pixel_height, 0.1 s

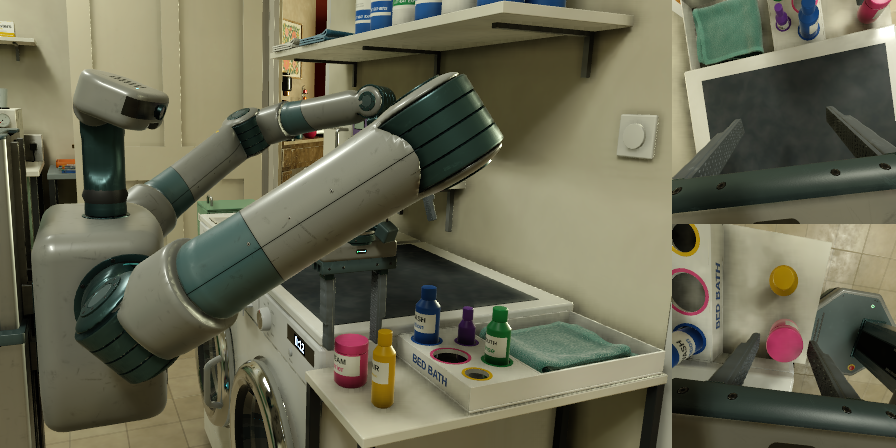R 37 374 940, 0 100 0, -92 0 -39, 74. L 147 235 1250, 25 94 -22, -91 15 -39, 128. Base. Camera 452, 1 19 98, 100 -3 0

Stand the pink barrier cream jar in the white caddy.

R351342069500500500500 L402220216
